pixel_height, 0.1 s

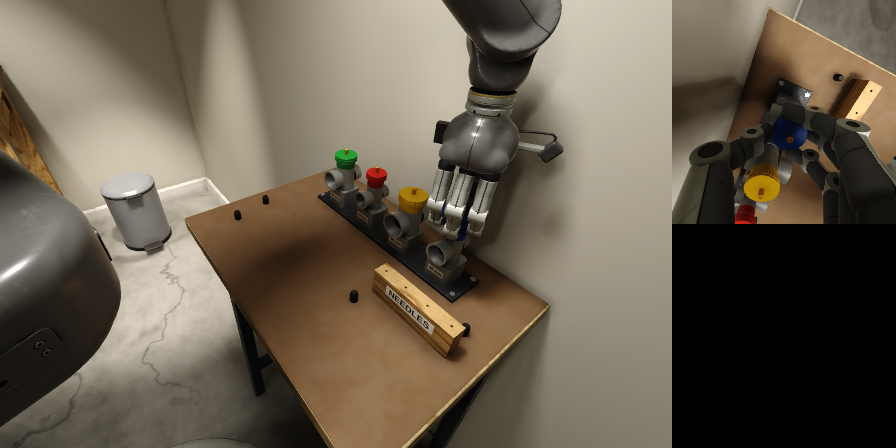R 217 326 448, 3 100 -4, -53 -2 -85, 37, tips 0 -25 175, 30 8 173, 0 36 179, -30 13 174. Camera 458, 2 61 79, 100 -3 0

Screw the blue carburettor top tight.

R458217133501506501485t500525490i500505502m500467490r500496499
